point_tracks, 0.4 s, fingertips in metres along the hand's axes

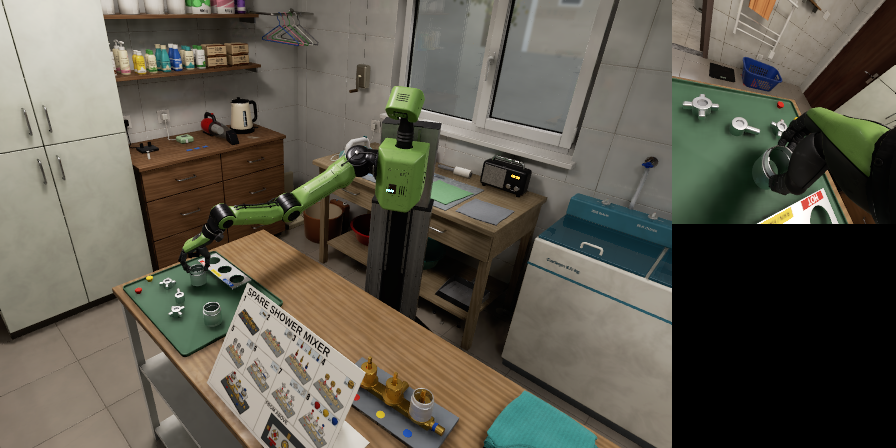R -489 154 1538, -3 88 47, -100 1 -9, 43, tips 15 17 124, 24 75 125, 7 75 125, -10 41 62. Base. Camera 1775, 3 -88 -47
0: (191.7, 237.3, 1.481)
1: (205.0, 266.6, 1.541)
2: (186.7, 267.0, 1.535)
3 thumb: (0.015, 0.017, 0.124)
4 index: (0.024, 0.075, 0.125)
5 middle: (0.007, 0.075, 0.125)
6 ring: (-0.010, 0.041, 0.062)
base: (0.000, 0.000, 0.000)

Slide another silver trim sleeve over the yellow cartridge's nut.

0: (189.3, 216.8, 1.444)
1: (200.8, 247.7, 1.504)
2: (186.4, 248.1, 1.498)
3 thumb: (0.016, 0.037, 0.120)
4 index: (0.023, 0.064, 0.123)
5 middle: (0.006, 0.064, 0.122)
6 ring: (-0.010, 0.041, 0.059)
